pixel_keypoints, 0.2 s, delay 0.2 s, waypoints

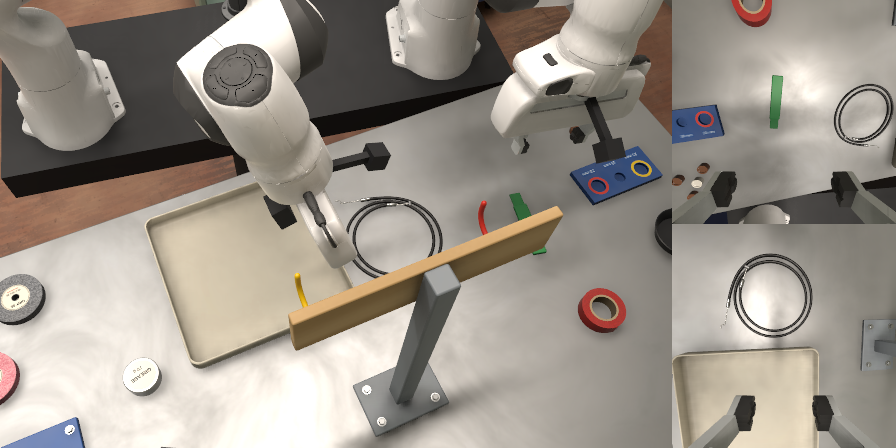R -15 -7 830, 28 48 83, 38 74 -55, 48. L 295 -116 869, -9 63 77, -95 19 -27, 80. Camera 1673, 2 -51 -86

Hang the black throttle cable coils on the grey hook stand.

R469425530499474517505526524 L746265500
